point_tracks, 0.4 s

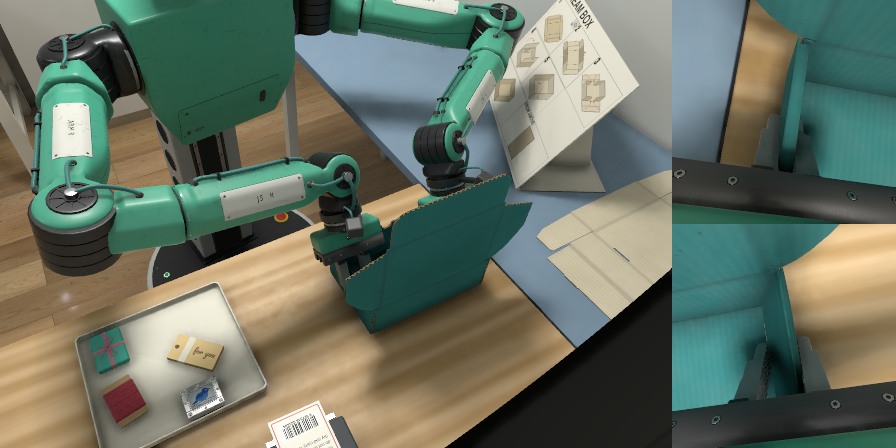R 41 113 901, 23 92 31, -89 33 -31, 27. L 234 53 979, 26 93 27, -89 34 -31, 9. Base. Camera 1585, 1 -67 -74
0: (342.9, 224.5, 0.863)
1: (370.8, 283.8, 0.908)
2: (346.5, 293.9, 0.894)
10: (447.6, 190.6, 0.946)
11: (454.0, 254.1, 0.974)
12: (466.7, 248.6, 0.983)
base: (0.000, 0.000, 0.000)

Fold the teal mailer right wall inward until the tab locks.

0: (339.2, 229.9, 0.870)
1: (362.1, 293.1, 0.902)
2: (351.8, 297.4, 0.896)
10: (445.8, 193.9, 0.954)
11: (455.4, 256.3, 0.980)
12: (464.1, 252.5, 0.986)
